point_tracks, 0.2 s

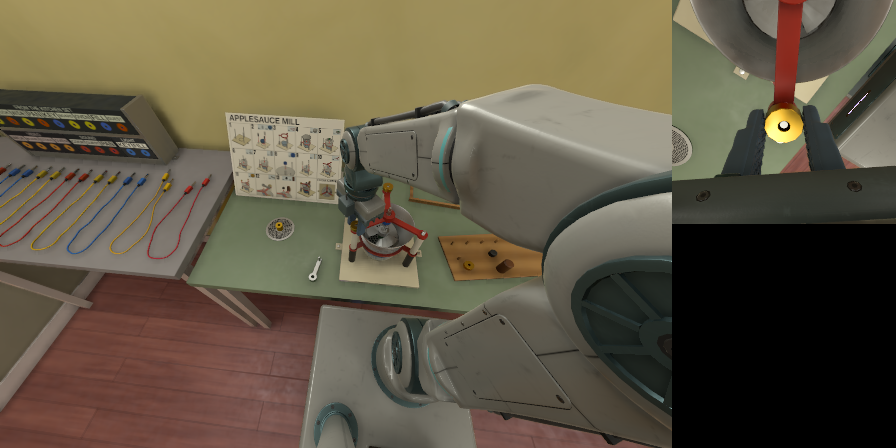R 50 3 555, 0 59 81, 55 68 -49, 29. Base. Camera 651, 0 -59 -81
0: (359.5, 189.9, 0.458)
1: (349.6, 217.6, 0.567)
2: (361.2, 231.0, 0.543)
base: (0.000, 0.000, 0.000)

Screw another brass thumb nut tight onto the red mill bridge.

0: (359.4, 190.1, 0.459)
1: (354.8, 218.8, 0.566)
2: (356.4, 230.2, 0.546)
